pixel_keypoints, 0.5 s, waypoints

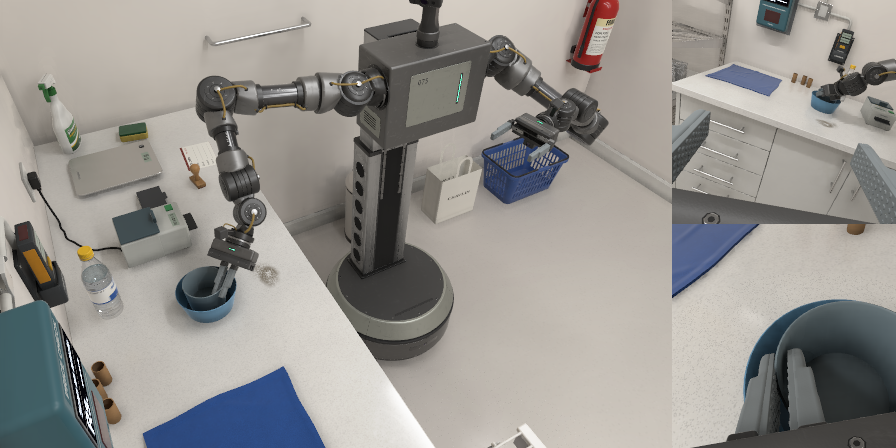R -284 166 1287, -33 93 -15, -94 -30 18, 8. L 469 -207 1397, -77 48 -42, -64 -55 54, 110. Camera 1066, 0 -74 -68

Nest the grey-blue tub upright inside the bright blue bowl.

R402535505388605505380602504 L702355500
